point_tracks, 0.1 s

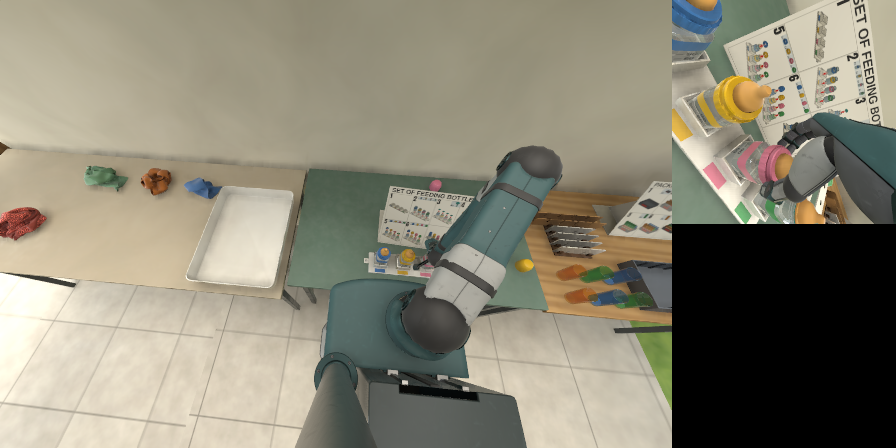R 414 137 951, 42 56 71, 3 -79 61, 53, tips 15 13 125, 24 81 126, 6 80 125. Base. Camera 1037, 0 -47 -88
0: (429.2, 241.0, 0.865)
1: (434.6, 263.1, 0.929)
2: (430.5, 248.0, 0.973)
3: (0.015, 0.013, 0.125)
4: (0.024, 0.081, 0.126)
5: (0.006, 0.080, 0.125)
base: (0.000, 0.000, 0.000)

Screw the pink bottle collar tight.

0: (439.2, 238.6, 0.861)
1: (432.2, 262.3, 0.931)
2: (433.8, 248.7, 0.971)
3: (0.015, 0.013, 0.124)
4: (0.024, 0.080, 0.126)
5: (0.007, 0.080, 0.125)
